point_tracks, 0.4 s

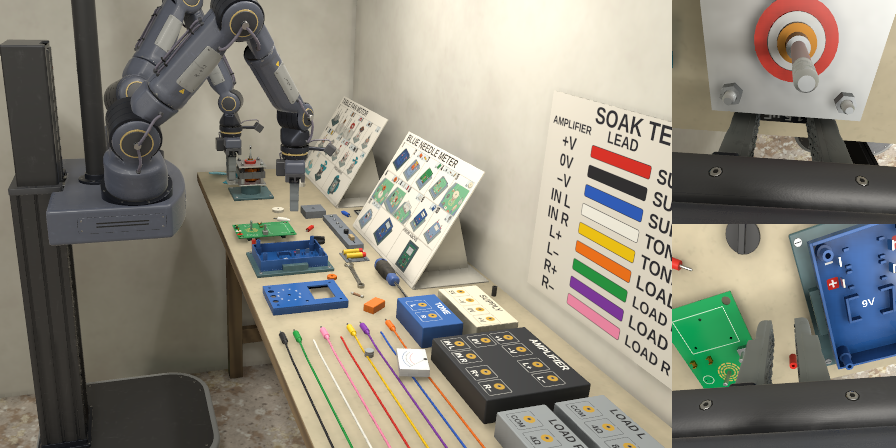R -104 -48 1709, -3 94 33, 8 34 -94, 16. L -324 -154 2123, -5 94 33, 29 33 -90, 35. Base. Camera 646, 3 -94 -34
0: (293.7, 156.7, 1.669)
1: (292.9, 201.5, 1.726)
2: (293.3, 206.0, 1.692)
10: (229.9, 134.8, 2.083)
11: (231.4, 175.5, 2.098)
12: (228.7, 170.7, 2.147)
base: (0.000, 0.000, 0.000)

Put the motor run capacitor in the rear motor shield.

0: (293.7, 156.7, 1.669)
1: (292.9, 201.5, 1.726)
2: (293.3, 206.1, 1.692)
10: (230.3, 135.7, 2.083)
11: (232.1, 177.0, 2.092)
12: (228.6, 170.9, 2.154)
